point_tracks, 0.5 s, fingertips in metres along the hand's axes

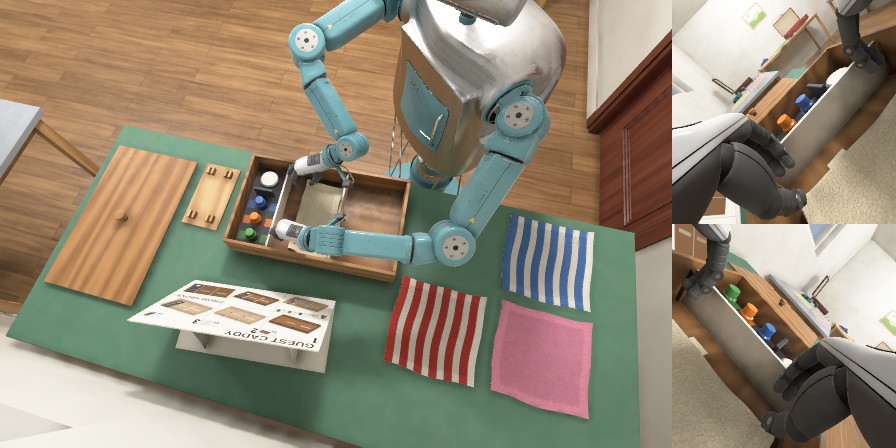R -95 -128 1123, -18 36 92, -98 -10 -16, 25, tips 15 26 124, 21 66 125, 4 66 125. L -134 39 1059, -16 29 94, 91 41 3, 26, tips 14 -25 124, 21 -66 125, 4 -67 125. Base. Camera 1063, -4 -37 -93
0: (308.1, 160.6, 1.013)
1: (310.9, 181.7, 1.126)
2: (296.1, 179.9, 1.119)
3 thumb: (0.015, 0.026, 0.124)
4 index: (0.021, 0.066, 0.125)
5 middle: (0.004, 0.066, 0.125)
10: (290.2, 224.8, 0.945)
11: (295.5, 240.1, 1.059)
12: (280.8, 233.4, 1.058)
13 thumb: (0.014, -0.025, 0.124)
14 index: (0.021, -0.066, 0.125)
15 middle: (0.004, -0.067, 0.125)
base: (0.000, 0.000, 0.000)

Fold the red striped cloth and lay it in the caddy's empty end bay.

0: (296.9, 152.1, 0.964)
1: (306.1, 174.7, 1.077)
2: (289.7, 174.7, 1.073)
4 index: (0.021, 0.068, 0.125)
5 middle: (0.004, 0.068, 0.125)
10: (283.5, 217.6, 0.897)
11: (294.6, 235.8, 1.008)
12: (278.5, 230.7, 1.011)
13 thumb: (0.016, -0.026, 0.125)
14 index: (0.021, -0.067, 0.126)
15 middle: (0.004, -0.068, 0.125)
